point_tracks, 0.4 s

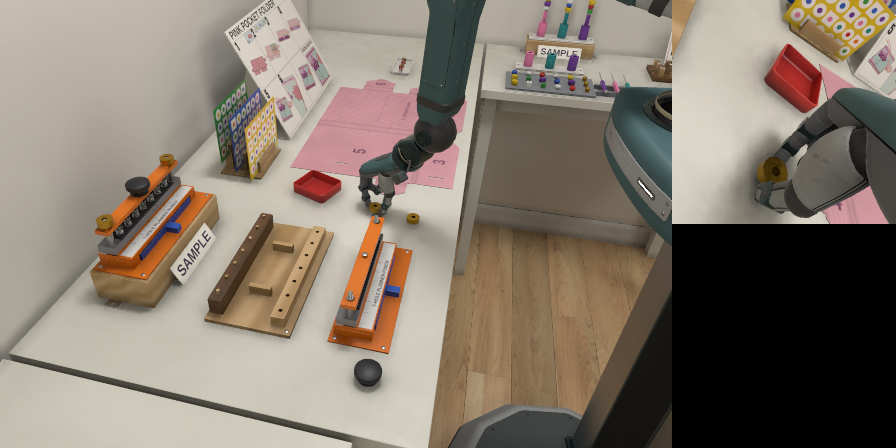R 83 -41 1162, 0 80 60, -73 -41 54, 12, tips 16 27 125, 15 65 126, 6 43 74. Base. Camera 1486, 0 -80 -60
0: (377.4, 154.1, 1.090)
1: (380.4, 206.7, 1.153)
2: (368.7, 200.7, 1.171)
3: (0.016, 0.027, 0.125)
4: (0.015, 0.065, 0.126)
5: (0.006, 0.043, 0.074)
base: (0.000, 0.000, 0.000)

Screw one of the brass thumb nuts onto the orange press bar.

0: (377.5, 151.4, 1.086)
1: (378.4, 203.2, 1.153)
2: (371.1, 199.5, 1.164)
3: (0.017, 0.041, 0.120)
4: (0.017, 0.052, 0.122)
5: (0.006, 0.043, 0.071)
